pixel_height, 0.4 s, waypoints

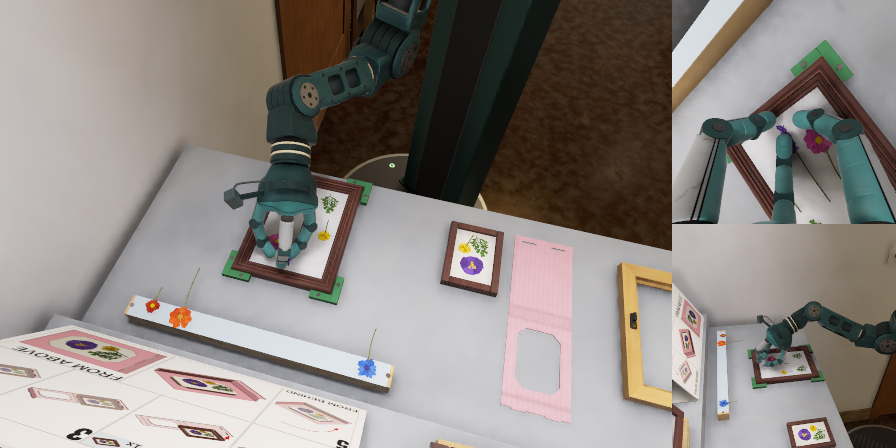R -86 685 390, -14 89 -43, -11 42 90, 21, tips 0 -19 152, 17 10 153, -15 9 152. Base. Camera 714, 0 84 55, 100 0 0

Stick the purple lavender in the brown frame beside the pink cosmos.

R281254024500500500502t500500500i500500500m497502502 B500500500
